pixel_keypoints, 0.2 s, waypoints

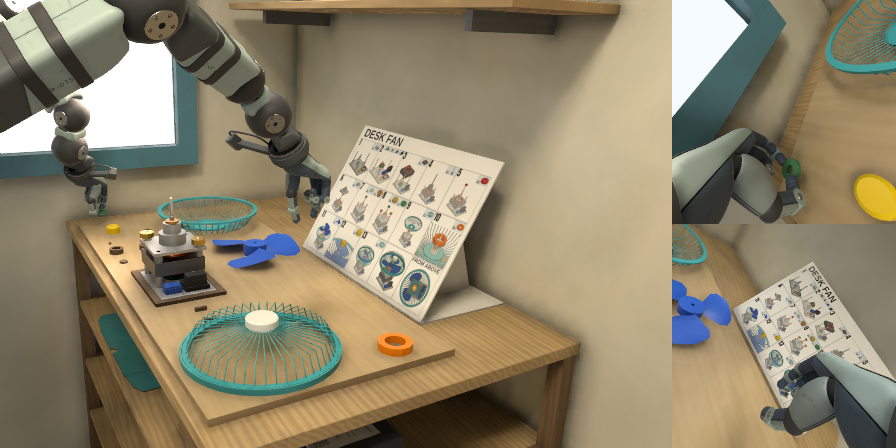R -52 -17 1079, -4 95 30, 67 -19 72, 17, tips 12 19 104, 13 60 106, 5 37 62, -9 34 55. L -547 -25 1468, -4 94 34, 2 34 -94, 8, tips 14 -23 91, 15 -52 92, 6 -36 55, -8 -34 50. Base. Camera 469, 4 -95 -30

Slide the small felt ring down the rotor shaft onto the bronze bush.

R470379500462486501475480498t500500500i499500500m500500500r500500499 L261404490264482493267478488t500499499i500504498m500499499r500499499 B500500500
